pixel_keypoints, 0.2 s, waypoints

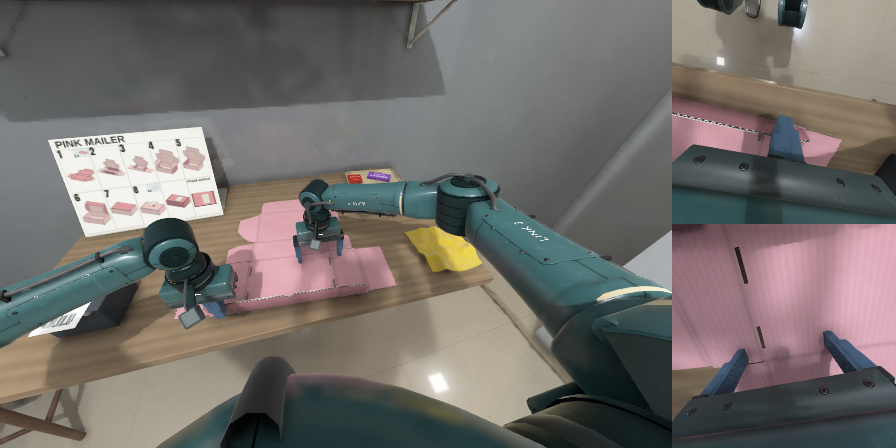R -48 91 657, 0 74 67, -97 16 -18, 105. L -244 185 472, 0 75 66, -98 14 -15, 0. Base. Head -14 41. Camera 515, 0 -75 -66

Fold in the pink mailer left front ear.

R482504512502543509464555509 L343585520364635515374632515 B500500500 E500500
